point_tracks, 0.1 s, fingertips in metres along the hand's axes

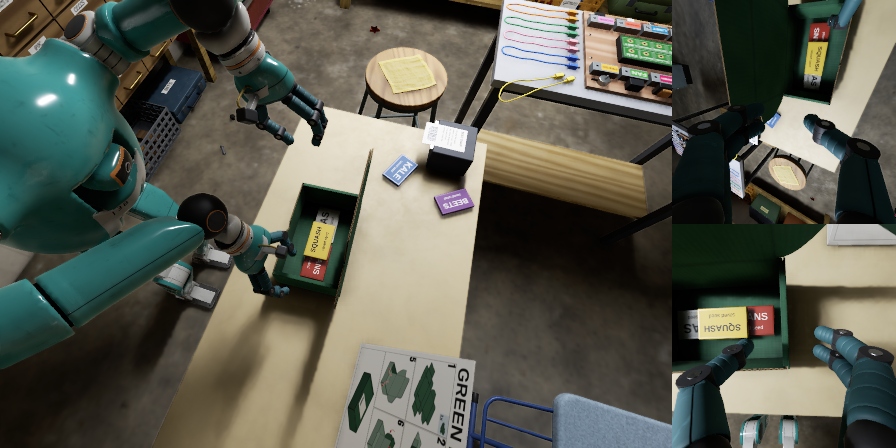R -107 97 674, 41 46 79, -23 89 -40, 67, tips 0 -43 145, 12 41 146, -12 41 146. L -60 -154 555, 41 47 78, -88 -1 47, 43, tips 0 31 146, 12 -29 147, -12 -29 147. Base. Camera 769, 0 -42 -91
0: (248.7, 246.0, 0.580)
1: (290.1, 250.3, 0.692)
2: (277.9, 289.0, 0.657)
3 thumb: (0.000, -0.043, 0.145)
4 index: (0.012, 0.041, 0.146)
5 middle: (-0.012, 0.041, 0.146)
10: (259.2, 77.2, 0.461)
11: (285.8, 136.6, 0.569)
12: (315.8, 132.3, 0.540)
13 thumb: (0.000, 0.031, 0.146)
14 index: (0.012, -0.029, 0.147)
15 middle: (-0.012, -0.029, 0.147)
base: (0.000, 0.000, 0.000)

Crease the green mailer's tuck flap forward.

0: (248.4, 247.4, 0.583)
1: (288.3, 255.6, 0.690)
2: (278.9, 285.6, 0.663)
3 thumb: (0.000, -0.035, 0.145)
4 index: (0.012, 0.034, 0.146)
5 middle: (-0.012, 0.033, 0.146)
10: (273.1, 86.3, 0.451)
11: (297.5, 144.9, 0.560)
12: (328.6, 141.0, 0.530)
